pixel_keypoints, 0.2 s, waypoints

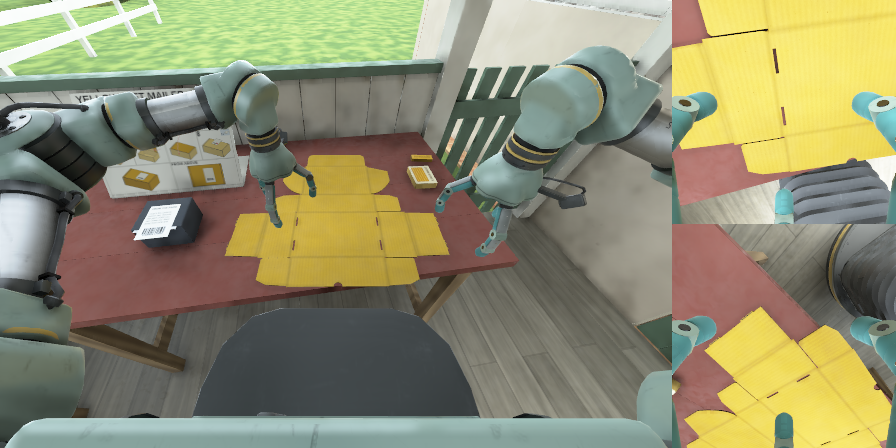R 273 -4 456, -2 62 78, -92 29 -26, 117, tips 0 -67 147, 57 33 147, -57 33 147. L -121 -55 552, 8 65 75, 92 -35 20, 117, tips 0 67 147, 58 -33 147, -58 -33 147. Base. Head 0 49. Camera 512, 0 -66 -75

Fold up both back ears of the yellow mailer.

R642422634624464627597506601t500505500i490495500m510495500 L426403635461440628425478609t500495500i490505500m510506500 B500500500 E500495
